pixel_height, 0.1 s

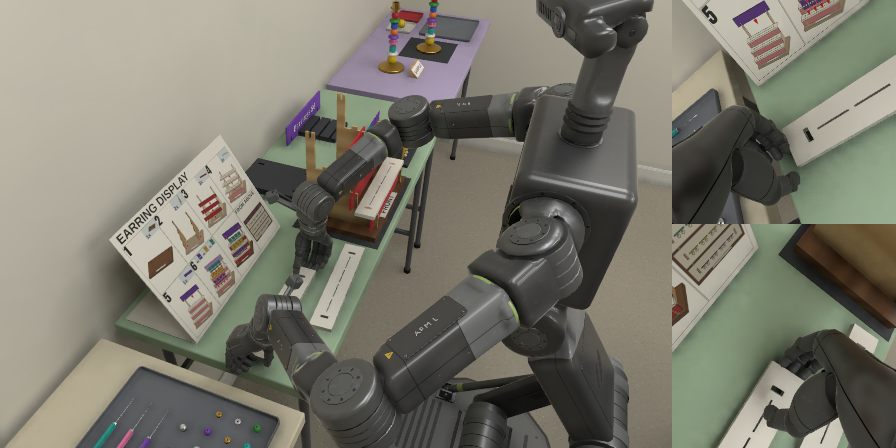R -83 941 918, -26 87 -42, 28 48 83, 49, tips 15 17 124, 21 81 125, 4 82 126, -13 80 122, -27 79 109. L -159 954 661, 17 99 -1, 92 -16 -35, 22, tips 15 -29 124, 19 -65 125, 4 -65 125, -12 -66 121, -28 -68 109. Base. Camera 977, 0 66 75, 100 0 0

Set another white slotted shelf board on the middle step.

R306256069498499501485t500500500i500493500m500493499r501496499l500500500 L266343056501501500501t500500500i501500500m500500500r500500500l500500500 B500500500
